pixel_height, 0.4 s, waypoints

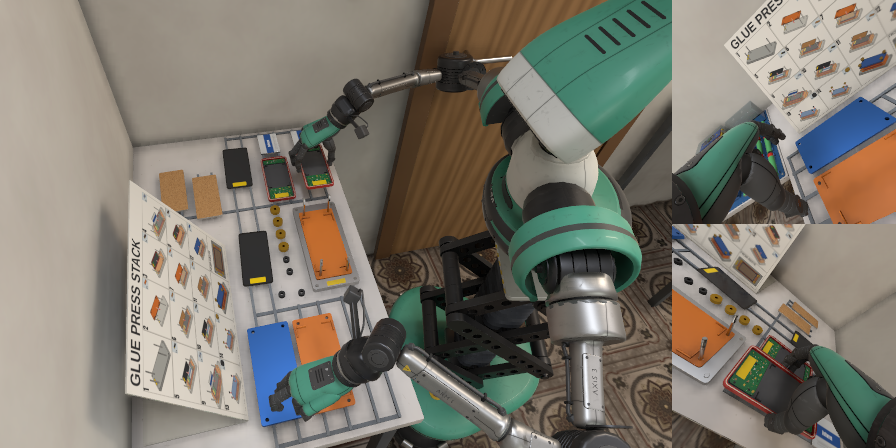R -2 881 897, -2 100 -1, -97 -2 -26, 69, tips 15 6 125, 24 90 125, 6 89 125, -9 41 57, -21 40 52. L 6 828 273, 0 100 1, 97 0 24, 93, tips 16 7 124, 23 -101 125, 6 -101 125, -10 -40 66, -22 -39 60. Base. Camera 948, 5 78 62, 100 -6 0

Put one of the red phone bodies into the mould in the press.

R318175107500500500485t501517499i499493500m500491499r499503498l500502500 L309393120t500501500m500500500r500500499l500500500 B500500500
